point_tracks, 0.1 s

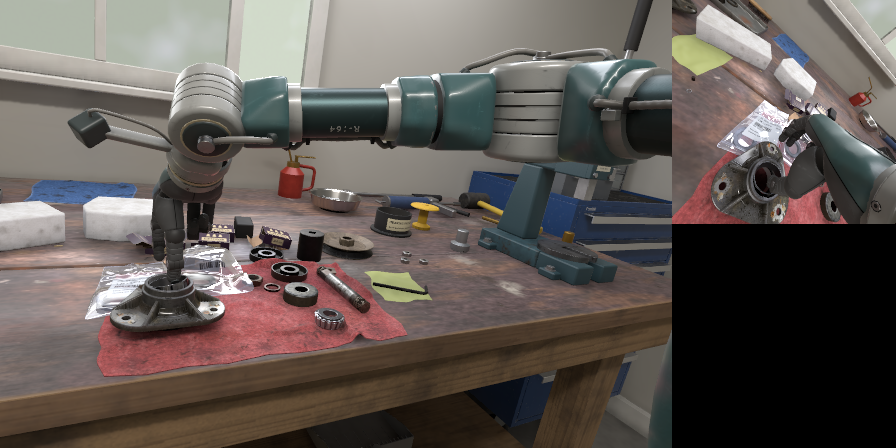R -209 47 556, -15 95 28, -44 -31 84, 54, tips 15 12 124, 24 81 126, 6 82 126, -10 40 66, -21 39 59. Camera 1147, 15 -95 -26
0: (173.4, 166.2, 0.523)
1: (173.0, 272.0, 0.525)
2: (165.4, 249.3, 0.587)
3: (0.015, 0.012, 0.124)
4: (0.024, 0.081, 0.126)
5: (0.006, 0.082, 0.126)
6: (-0.010, 0.040, 0.066)
7: (-0.021, 0.039, 0.059)

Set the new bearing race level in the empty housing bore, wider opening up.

0: (173.6, 171.2, 0.525)
1: (173.1, 276.5, 0.527)
2: (165.6, 253.3, 0.590)
3: (0.015, 0.013, 0.124)
